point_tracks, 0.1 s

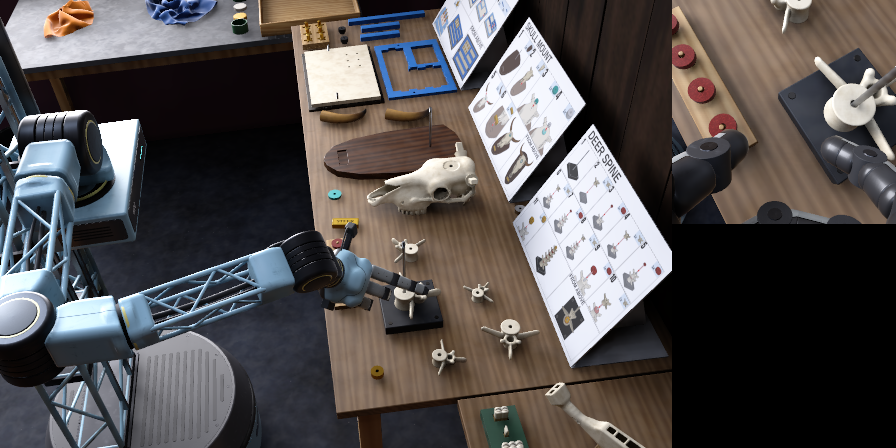R 53 128 1484, 36 23 90, 87 25 -42, 54, tips 0 -39 176, 30 125 157, 0 38 178, -30 -25 119. Base. Camera 2041, -8 -74 -67
0: (340.1, 276.3, 1.376)
1: (345.1, 280.8, 1.499)
2: (377.5, 291.4, 1.469)
3: (0.000, -0.039, 0.176)
4: (0.030, 0.125, 0.157)
5: (0.000, 0.038, 0.178)
6: (-0.030, -0.025, 0.119)
base: (0.000, 0.000, 0.000)

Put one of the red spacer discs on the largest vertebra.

0: (317.3, 270.5, 1.386)
1: (315.5, 280.5, 1.508)
2: (349.8, 285.1, 1.488)
4: (0.030, 0.128, 0.154)
6: (-0.030, -0.025, 0.120)
